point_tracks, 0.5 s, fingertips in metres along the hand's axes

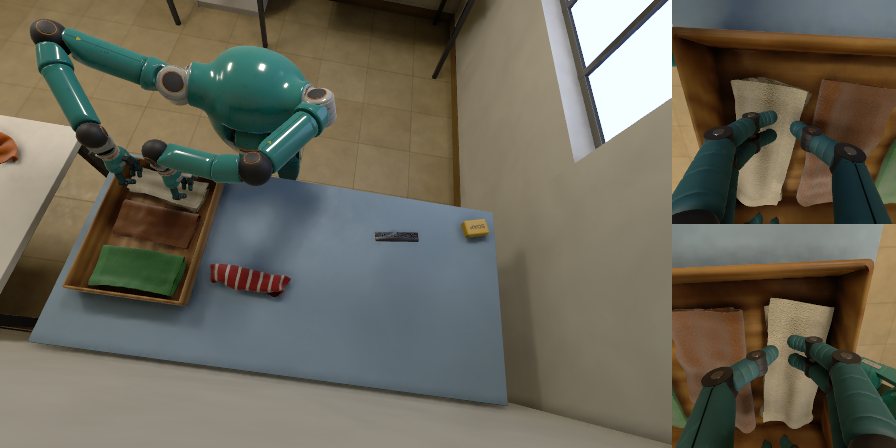R -720 -168 1096, -10 36 93, 12 -92 37, 9, tips 0 -15 144, 12 12 146, -12 12 146. L -538 -118 1097, -10 38 92, -13 91 -39, 14, tips 0 15 145, 12 -15 147, -12 -15 147. Base. Camera 1117, 10 -37 -92
0: (114.1, 157.1, 0.985)
1: (131.7, 179.6, 1.091)
2: (134.7, 172.5, 1.102)
3 thumb: (0.000, -0.015, 0.144)
4 index: (0.012, 0.012, 0.146)
5 middle: (-0.012, 0.012, 0.146)
10: (170.9, 172.3, 0.986)
11: (182.7, 194.2, 1.090)
12: (185.7, 185.9, 1.103)
13 thumb: (0.000, 0.015, 0.145)
14 index: (0.012, -0.015, 0.147)
15 middle: (-0.012, -0.015, 0.147)
base: (0.000, 0.000, 0.000)

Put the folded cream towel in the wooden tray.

0: (121.3, 160.6, 1.001)
1: (137.8, 182.9, 1.106)
2: (141.1, 174.9, 1.118)
3 thumb: (0.000, -0.016, 0.146)
4 index: (0.012, 0.015, 0.146)
5 middle: (-0.012, 0.015, 0.146)
10: (167.3, 174.9, 0.999)
11: (179.1, 196.3, 1.103)
12: (182.2, 188.1, 1.116)
13 thumb: (0.000, 0.016, 0.145)
14 index: (0.012, -0.015, 0.146)
